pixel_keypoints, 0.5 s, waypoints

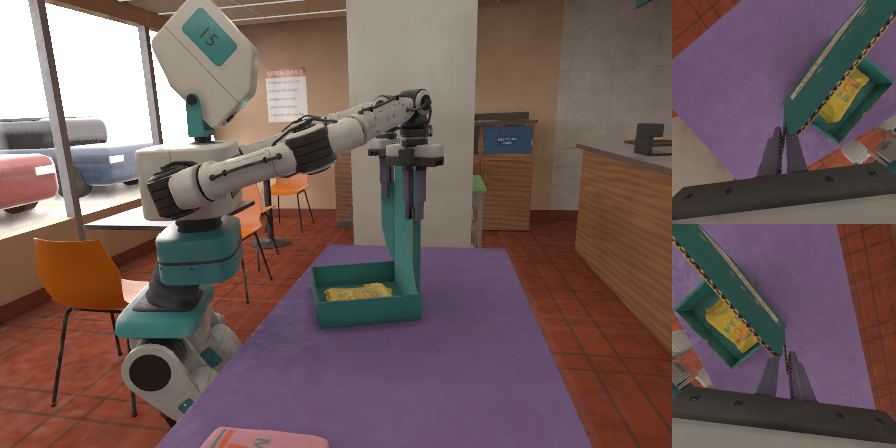R 188 -23 1106, 4 97 23, 76 12 -64, 16. L 157 -96 1417, 4 97 24, -63 21 -75, 8. Base. Camera 529, -4 -97 -23

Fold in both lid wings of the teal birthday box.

R573410509569482509576485509 L548395493547454494549452491 B500500500
